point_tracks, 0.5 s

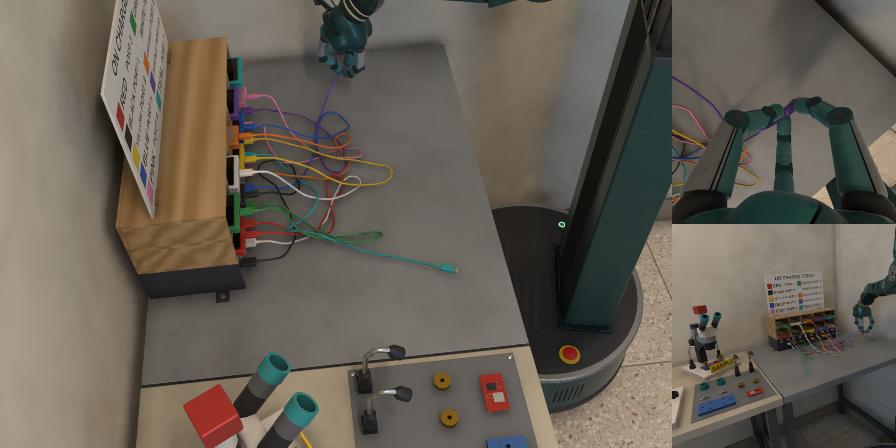R 16 -315 1497, -3 48 88, 99 -12 10, 11, tips 0 -9 152, 20 11 155, -8 4 152. Base. Camera 1058, -6 -62 -78
0: (345.7, 24.3, 1.392)
1: (335.5, 67.4, 1.496)
2: (350.6, 65.9, 1.499)
3: (0.000, -0.009, 0.152)
4: (0.020, 0.011, 0.155)
5: (-0.008, 0.004, 0.152)
base: (0.000, 0.000, 0.000)

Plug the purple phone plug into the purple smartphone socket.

0: (367.5, 28.6, 1.312)
1: (340.1, 63.7, 1.415)
2: (347.9, 59.2, 1.424)
3: (0.000, -0.002, 0.148)
4: (0.015, 0.009, 0.154)
5: (0.000, -0.001, 0.148)
